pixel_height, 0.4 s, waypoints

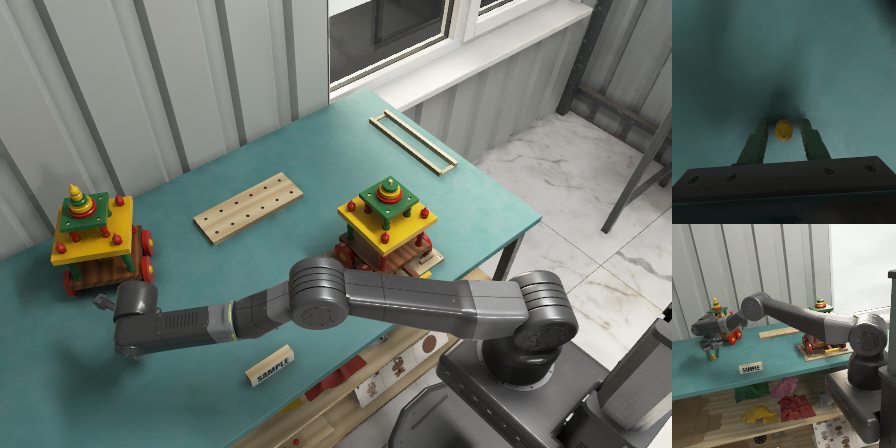R -438 1114 589, -24 97 9, 31 -1 95, 40. Base. Camera 1131, 0 76 65, 100 0 0

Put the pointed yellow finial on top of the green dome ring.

R139347017499500500476 B500500500
